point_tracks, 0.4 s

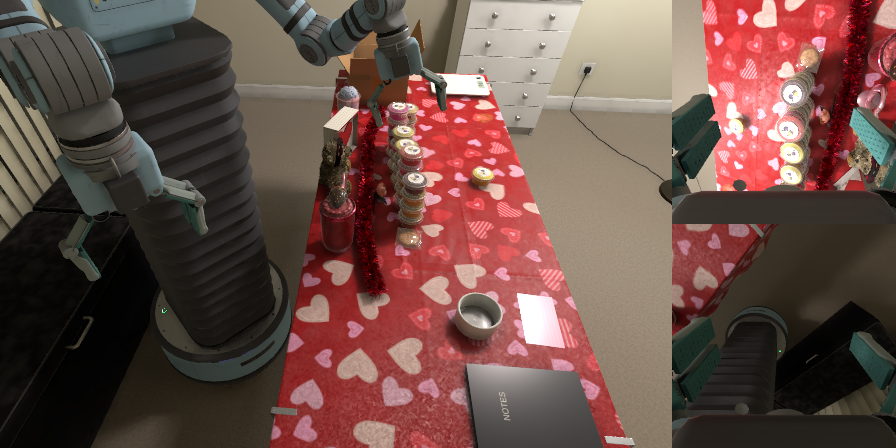R -237 31 526, 0 72 70, -77 45 -46, 120. L 157 -226 875, 30 78 54, -95 24 19, 120. Camera 773, 0 -72 -70
0: (111.8, 171.6, 0.442)
1: (198.2, 222.9, 0.558)
2: (90.0, 276.0, 0.494)
10: (397.0, 58.3, 0.809)
11: (377.3, 124.6, 0.888)
12: (443.1, 105.6, 0.861)

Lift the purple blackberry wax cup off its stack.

0: (125.8, 201.8, 0.472)
1: (205.1, 244.5, 0.588)
2: (103.8, 297.3, 0.523)
10: (394.9, 79.4, 0.839)
11: (376.0, 141.8, 0.918)
12: (439.6, 123.9, 0.891)
